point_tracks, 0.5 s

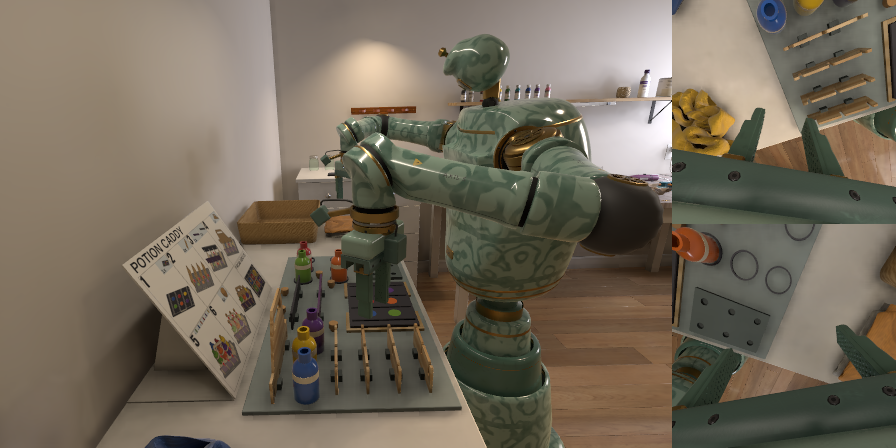R 48 -78 1217, 2 95 30, -58 -23 78, 110. L 58 120 586, 3 95 30, 56 -26 79, 42. Base. Camera 496, -3 -95 -30
0: (349.6, 161.0, 1.181)
1: (362.9, 202.3, 1.167)
2: (338.0, 195.0, 1.268)
10: (373.3, 226.9, 0.550)
11: (382.2, 292.6, 0.611)
12: (362.8, 309.7, 0.562)
base: (0.000, 0.000, 0.000)

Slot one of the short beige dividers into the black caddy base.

0: (349.6, 161.1, 1.182)
1: (362.9, 202.5, 1.167)
2: (338.0, 195.1, 1.268)
10: (359.9, 223.3, 0.574)
11: (371.0, 289.6, 0.625)
12: (349.4, 299.5, 0.595)
